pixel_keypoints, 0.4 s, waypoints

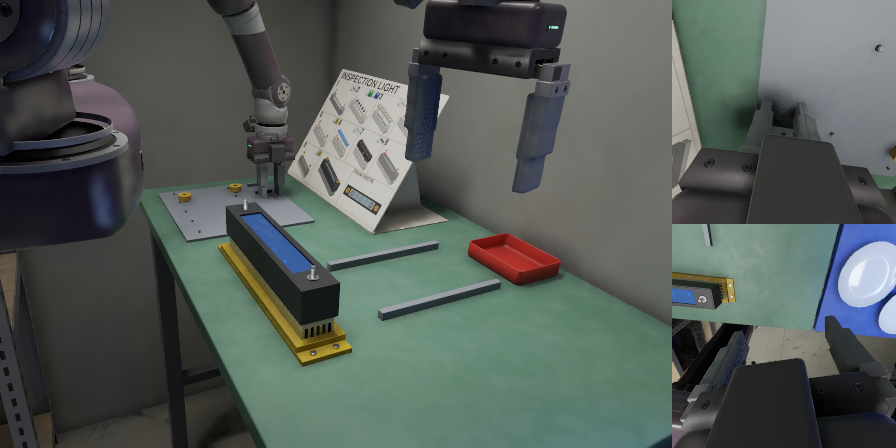R 113 -54 433, -5 92 39, 70 31 -64, 94. L -148 -76 1162, -5 92 39, -87 14 -46, 28. Base. Camera 405, 5 -92 -39

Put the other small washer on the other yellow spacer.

R656173499 L435373500424453501444449501 B500500500
